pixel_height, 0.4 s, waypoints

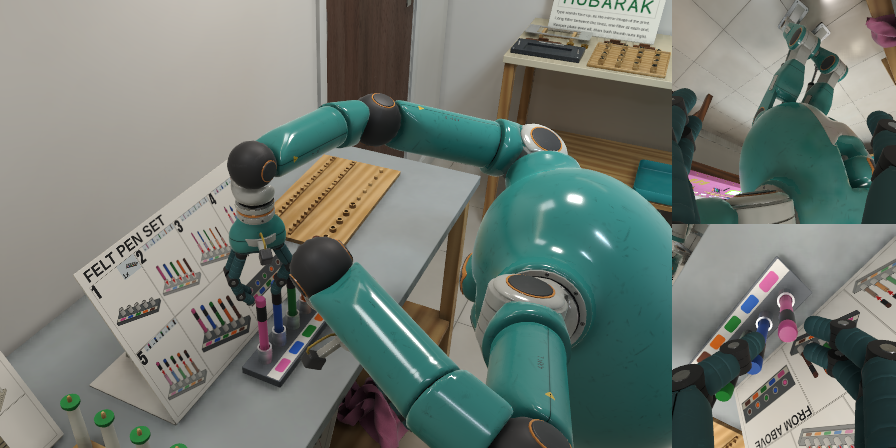R -125 709 852, 0 100 -2, -94 -1 -33, 30, tips 0 -24 146, 12 23 147, -12 23 146. L 74 678 630, 39 91 14, -36 1 93, 126, tips 0 75 145, 12 -74 147, -12 -74 147. Base. Camera 888, 0 56 83, 100 0 0

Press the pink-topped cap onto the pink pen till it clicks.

R282254237500500500501t500500500i500500500m500500500 L390375210
